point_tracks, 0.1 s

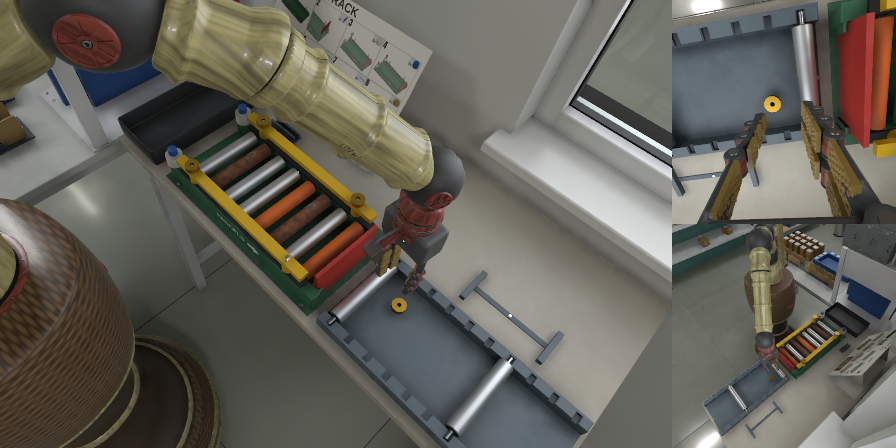R 110 89 872, -5 54 84, -62 -68 40, 42. Camera 1694, 6 -55 -84
0: (409.5, 238.4, 0.771)
1: (409.3, 286.4, 0.860)
2: (385.7, 261.0, 0.884)

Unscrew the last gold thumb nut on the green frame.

0: (388.1, 214.9, 0.758)
1: (385.7, 268.2, 0.844)
2: (369.7, 239.1, 0.873)
